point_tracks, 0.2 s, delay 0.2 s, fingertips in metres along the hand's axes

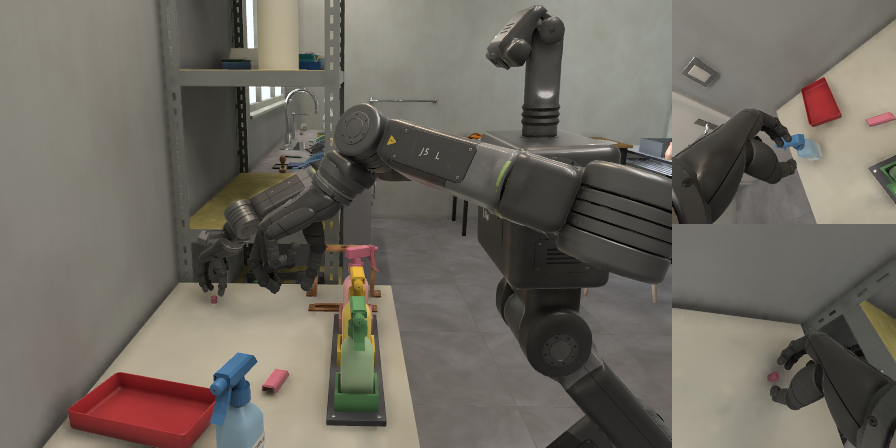R -307 163 1406, 0 97 26, -77 -17 62, 34, tips 15 22 125, 23 71 126, 6 71 125, -10 40 66, -21 39 60. L -61 78 758, 0 97 26, 100 1 -2, 27, tips 15 -26 125, 24 -68 126, 6 -68 125, -10 -41 66, -21 -39 59. Base. Camera 564, 0 -97 -26
0: (210.6, 241.9, 1.375)
1: (220.1, 290.0, 1.389)
2: (206.6, 284.9, 1.423)
3 thumb: (0.015, 0.022, 0.125)
4 index: (0.023, 0.071, 0.126)
5 middle: (0.006, 0.071, 0.125)
6 ring: (-0.010, 0.040, 0.066)
7 little: (-0.021, 0.039, 0.060)
10: (288.3, 193.6, 0.728)
11: (307.0, 280.2, 0.758)
12: (272.8, 279.8, 0.759)
13 thumb: (0.015, -0.026, 0.125)
14 index: (0.024, -0.068, 0.126)
15 middle: (0.006, -0.068, 0.125)
16 ring: (-0.010, -0.041, 0.066)
17 little: (-0.021, -0.039, 0.059)
base: (0.000, 0.000, 0.000)

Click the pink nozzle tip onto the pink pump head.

0: (211.4, 249.8, 1.381)
1: (218.6, 296.8, 1.401)
2: (209.1, 293.1, 1.424)
3 thumb: (0.015, 0.029, 0.125)
4 index: (0.023, 0.060, 0.126)
5 middle: (0.007, 0.062, 0.125)
10: (288.3, 193.7, 0.728)
11: (306.9, 280.3, 0.758)
12: (272.7, 279.8, 0.759)
13 thumb: (0.015, -0.025, 0.125)
15 middle: (0.006, -0.068, 0.126)
